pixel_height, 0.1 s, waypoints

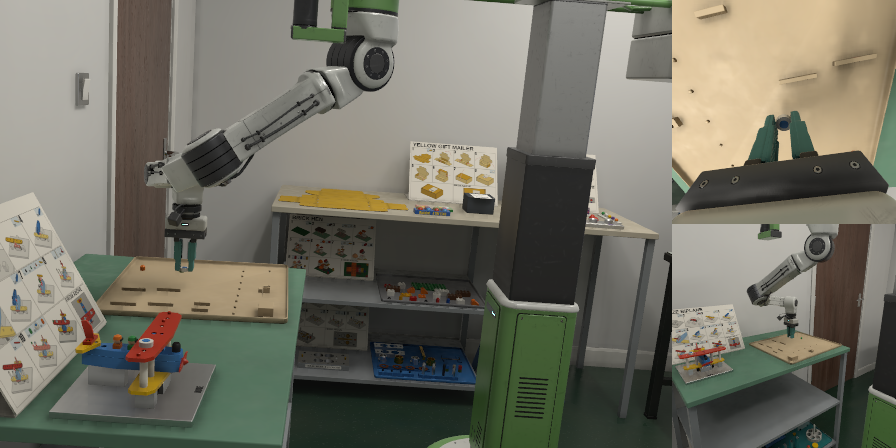R -336 470 1710, -1 100 0, -100 -1 -7, 21. Base. Camera 528, 1 20 98, 100 -7 0

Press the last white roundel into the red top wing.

R179264088500501500479 B500500500
